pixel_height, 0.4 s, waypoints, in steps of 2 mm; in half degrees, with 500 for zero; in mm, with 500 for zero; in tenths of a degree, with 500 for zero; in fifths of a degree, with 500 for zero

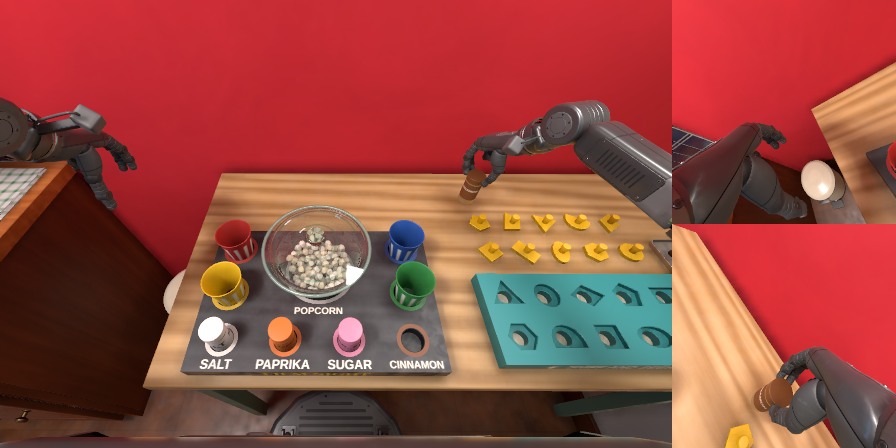R 341 466 517, 0 100 0, -44 0 90, 34, tips 15 21 124, 24 70 126, 5 70 125, -10 41 57, -21 40 51. L -399 363 383, 0 100 0, 17 0 -99, 86, tips 15 3 125, 24 -98 125, 6 -97 125, -10 -40 66, -21 -39 59. Base. Head 0 52. Camera 1472, 0 79 62, 100 0 0

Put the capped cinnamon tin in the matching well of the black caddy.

R466182523499475500485t502525493i498485496m500488496r500502499l500501499 L117181554500500500499t500500500i500500500m500500500r500500500l500500500 B500500500 E500500
